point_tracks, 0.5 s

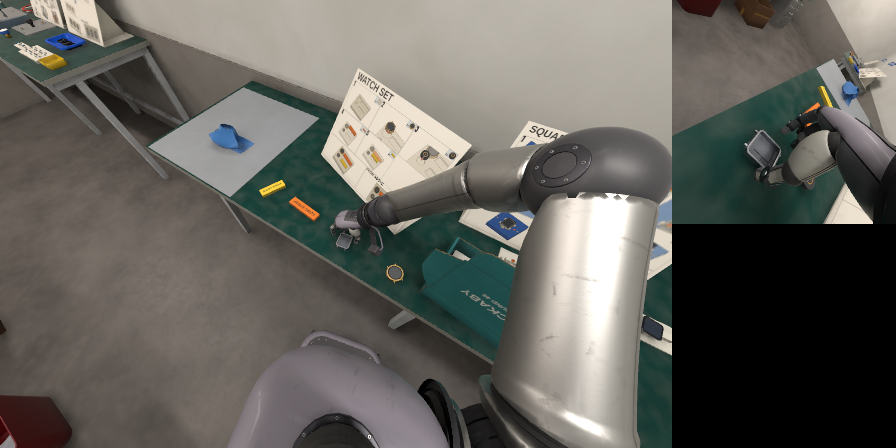R 25 35 641, 0 52 85, -92 -34 21, 37, tips 13 5 105, 13 74 106, 5 37 63, -8 34 55. Base. Head 18 59. Camera 598, 0 -52 -85
0: (345.5, 211.6, 0.539)
1: (353.3, 238.8, 0.635)
2: (334.7, 231.9, 0.647)
3: (0.013, 0.005, 0.105)
4: (0.013, 0.074, 0.106)
5: (0.005, 0.037, 0.063)
6: (-0.008, 0.034, 0.055)
base: (0.000, 0.000, 0.000)
head: (0.321, 1.024)

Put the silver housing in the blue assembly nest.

0: (344.9, 217.4, 0.554)
1: (352.6, 242.9, 0.650)
2: (334.4, 236.1, 0.662)
head: (0.320, 1.022)
